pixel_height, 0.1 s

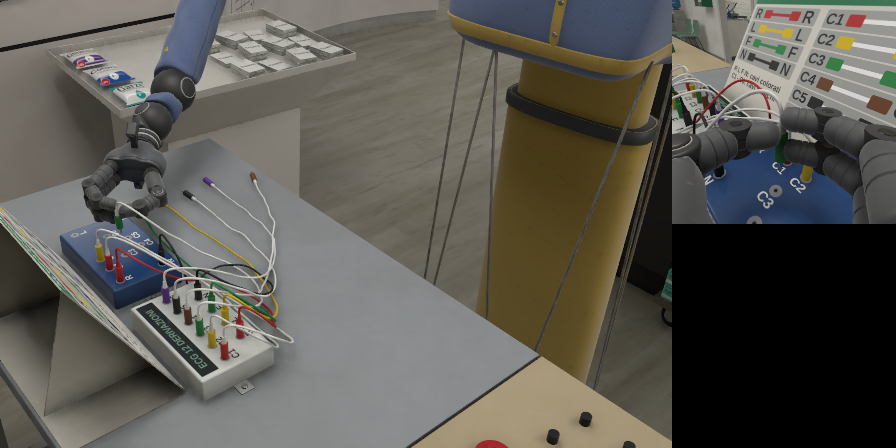R -351 707 1116, -6 20 -98, -100 1 6, 0, tips 0 -14 159, 15 7 160, -15 11 160. Base. Camera 836, 2 54 84, 100 -3 0

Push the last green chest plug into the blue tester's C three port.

R117225105483511502499t500512493i500490495m500489495 B500500500
